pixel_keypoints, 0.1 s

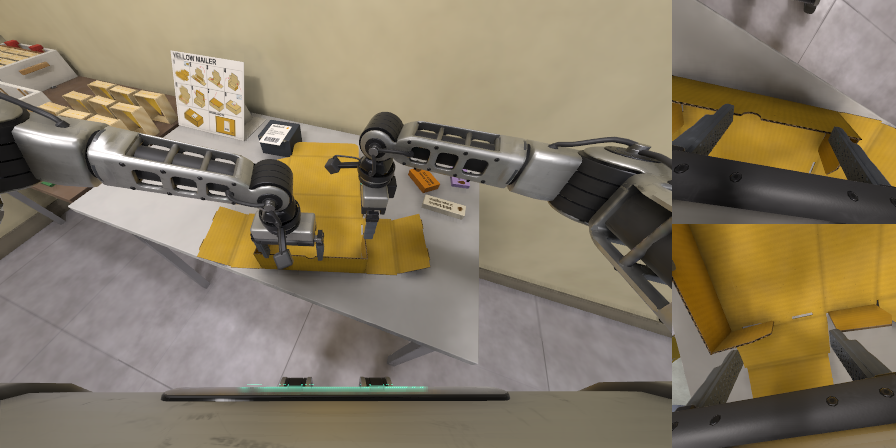R 75 -21 544, 0 58 81, 3 -81 58, 100. L -95 65 508, 0 58 81, -100 -4 3, 110. Base. Head 0 54. Camera 541, 0 -59 -81

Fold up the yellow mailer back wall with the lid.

R538403500532494500530438500 L447500528430544522485548522 B500500500
